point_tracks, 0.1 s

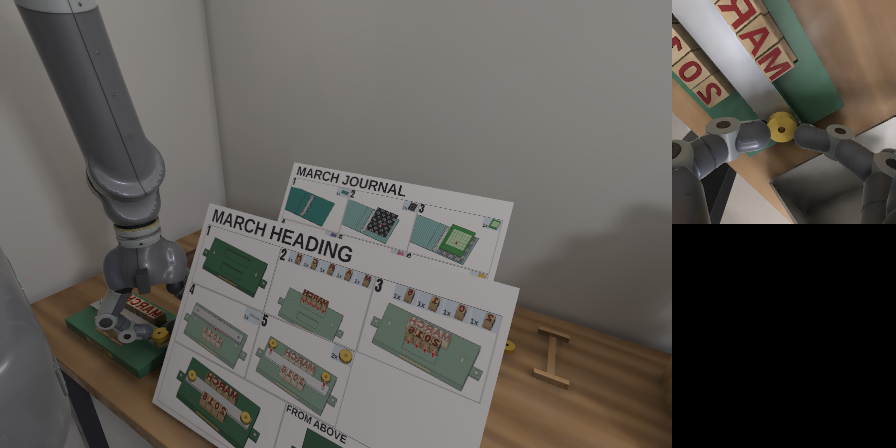R -292 181 609, -2 91 42, 93 -13 35, 19, tips 0 -24 158, 30 106 171, 0 18 160, -30 107 171. Base. Camera 1265, 2 -91 -42
0: (146.7, 269.9, 0.560)
1: (147.6, 334.1, 0.603)
2: (172.8, 328.6, 0.616)
3: (0.000, -0.024, 0.158)
4: (0.030, 0.106, 0.171)
5: (0.000, 0.018, 0.160)
6: (-0.030, 0.107, 0.171)
base: (0.000, 0.000, 0.000)

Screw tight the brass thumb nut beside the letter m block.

0: (147.6, 270.6, 0.560)
1: (153.6, 332.8, 0.607)
2: (168.7, 331.0, 0.612)
3: (0.000, -0.020, 0.156)
4: (0.030, 0.107, 0.171)
5: (0.000, 0.013, 0.157)
6: (-0.030, 0.109, 0.170)
